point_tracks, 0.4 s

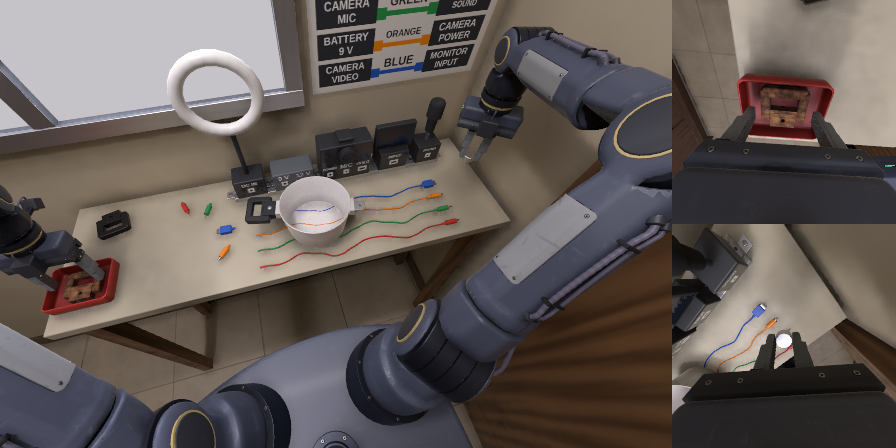R 315 -166 659, 0 56 83, 93 31 -21, 23. L -558 118 602, 4 67 74, 97 -21 15, 81. Camera 1409, 0 -55 -83
0: (494.1, 105.5, 0.560)
1: (460.4, 149.4, 0.664)
2: (479.4, 154.3, 0.655)
10: (26.1, 243.3, 0.513)
11: (99.4, 272.4, 0.609)
12: (47.3, 283.9, 0.595)

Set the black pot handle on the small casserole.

0: (494.2, 105.5, 0.560)
1: (465.5, 150.7, 0.661)
2: (474.4, 153.0, 0.657)
10: (19.7, 222.4, 0.497)
11: (90.7, 265.1, 0.581)
12: (40.0, 260.2, 0.587)
